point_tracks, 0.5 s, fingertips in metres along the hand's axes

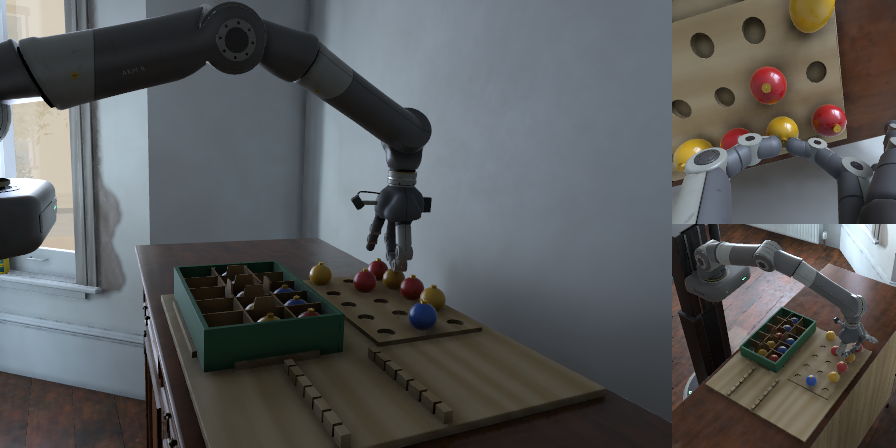R 125 91 1046, -5 98 21, -12 -22 97, 4, tips 0 -15 158, 30 125 157, 0 12 160, -30 125 156. Base. Camera 1277, 5 -98 -17
0: (398.4, 210.3, 1.021)
1: (395.1, 267.5, 1.034)
2: (392.5, 264.1, 1.057)
3 thumb: (0.000, -0.015, 0.158)
4 index: (0.030, 0.125, 0.157)
5 middle: (0.000, 0.012, 0.160)
6 ring: (-0.030, 0.125, 0.156)
base: (0.000, 0.000, 0.000)

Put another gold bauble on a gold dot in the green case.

0: (398.6, 206.9, 1.020)
1: (395.1, 263.9, 1.035)
2: (392.9, 261.1, 1.055)
3 thumb: (0.000, -0.013, 0.157)
4 index: (0.030, 0.117, 0.163)
5 middle: (0.000, 0.008, 0.159)
6 ring: (-0.030, 0.118, 0.163)
